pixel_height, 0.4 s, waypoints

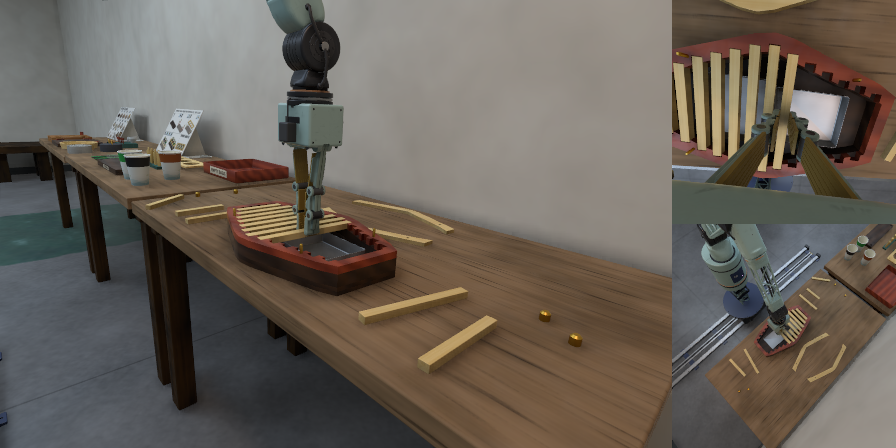R -51 234 789, 0 100 0, 61 0 -79, 17. Camera 307, 1 29 96, 100 -4 0

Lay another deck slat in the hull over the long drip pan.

R307221072500500500515
